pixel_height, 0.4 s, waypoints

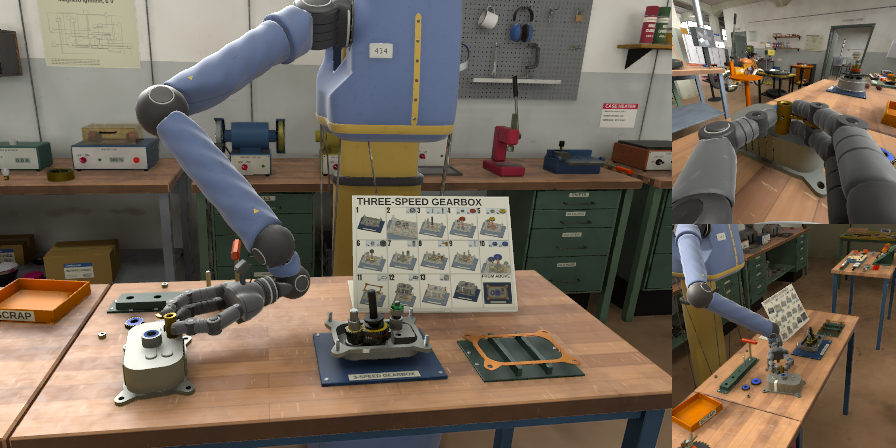R -285 472 839, -77 5 -64, -64 -1 77, 15, tips 0 -20 177, 15 19 178, -15 18 177. Base. Camera 552, 1 31 95, 100 -2 0

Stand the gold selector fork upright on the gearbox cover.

R176321080500500500498t500499500i500501500m500501500 B500500500
